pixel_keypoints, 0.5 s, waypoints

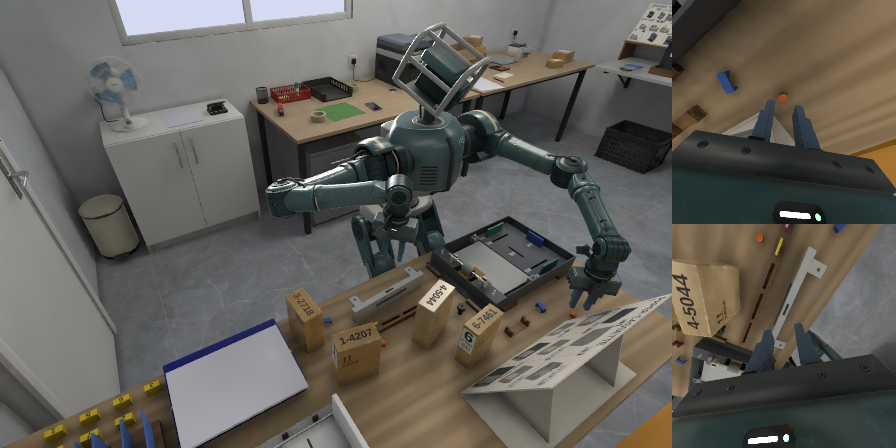R 154 84 1012, 2 79 61, -94 -19 28, 30. L 695 229 1058, 2 80 60, 97 13 -22, 26. Base. Camera 1673, -2 -79 -61

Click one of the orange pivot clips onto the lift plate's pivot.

R559492500564547500546542500 L751588525744633524726629523 B500500500
